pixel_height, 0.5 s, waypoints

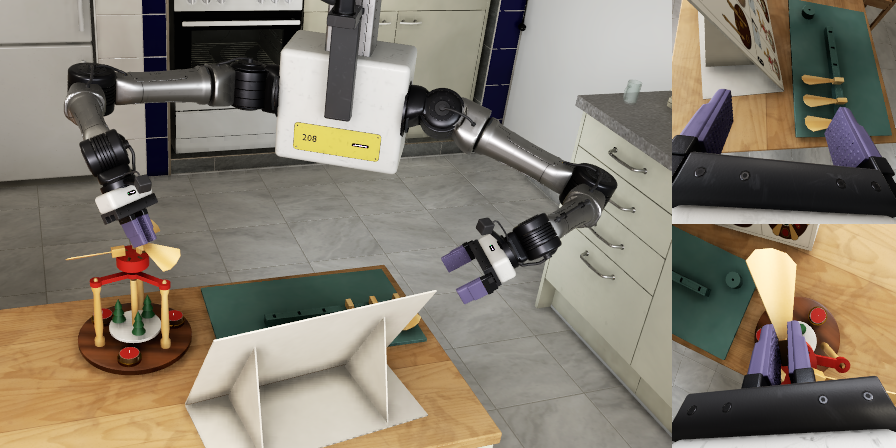R -294 841 1364, 45 82 -34, -61 0 -79, 11. L 316 889 1378, -83 55 -12, -17 -4 98, 94. Base. Camera 1101, 4 50 87, 100 -9 0

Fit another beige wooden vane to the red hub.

R142241250499501500495 L456277212500501500500 B500500500
